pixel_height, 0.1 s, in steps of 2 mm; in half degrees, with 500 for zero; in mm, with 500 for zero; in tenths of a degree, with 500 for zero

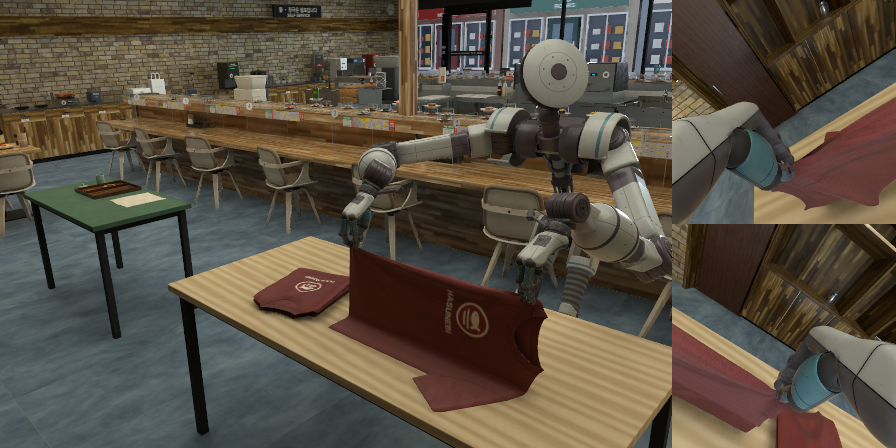R 40 629 1766, -9 99 -10, -70 -13 -70, 0, tips 20 50 153, 30 62 155, 5 60 153. L 470 630 1328, -10 99 -10, 71 14 69, 0, tips 23 -44 154, 31 -64 155, 7 -63 154. Base. Camera 909, -1 30 95, 100 4 0

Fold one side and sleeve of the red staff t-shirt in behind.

R354242140500500500500t506536483i499475487m501491495 L527294140t504458481i497528487m500512493 B500500500
